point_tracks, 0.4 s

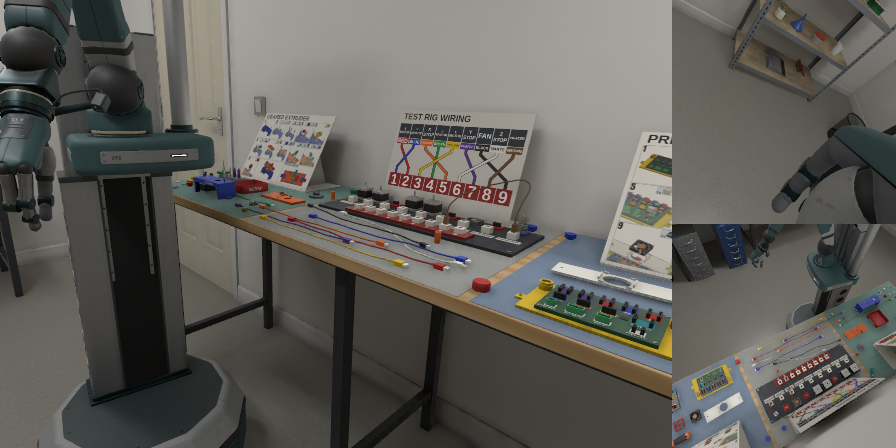R -415 -10 574, -5 92 38, 18 39 -90, 7, tips 15 31 124, 15 63 125, 6 43 74. Base. Camera 297, 3 -96 -27
0: (17.8, 129.0, 0.528)
1: (43.3, 212.0, 0.587)
2: (34.0, 219.3, 0.562)
3: (0.015, 0.031, 0.124)
4: (0.015, 0.063, 0.125)
5: (0.006, 0.043, 0.074)
base: (0.000, 0.000, 0.000)

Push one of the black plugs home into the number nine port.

0: (42.8, 128.5, 0.541)
1: (61.1, 210.3, 0.597)
2: (54.5, 217.1, 0.572)
3: (0.015, 0.030, 0.124)
5: (0.006, 0.044, 0.074)
